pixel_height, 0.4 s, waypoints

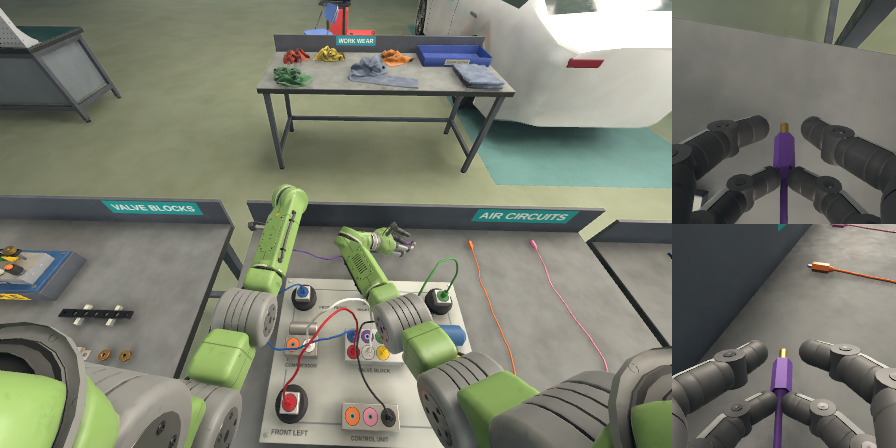R 254 727 500, 85 44 29, 32 0 -95, 19, tips 19 -17 147, 18 18 147, -18 5 144, -18 -12 147. L -221 704 446, -39 92 -5, -12 0 99, 19, tips 18 18 147, 18 -17 146, -18 -9 146, -18 10 146. Base. Camera 783, 0 78 63, 100 0 0

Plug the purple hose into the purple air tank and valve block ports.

R410219161497501510500m500484492r500515494 L267227163500511497499t500500499i500500500m501511496r498490495
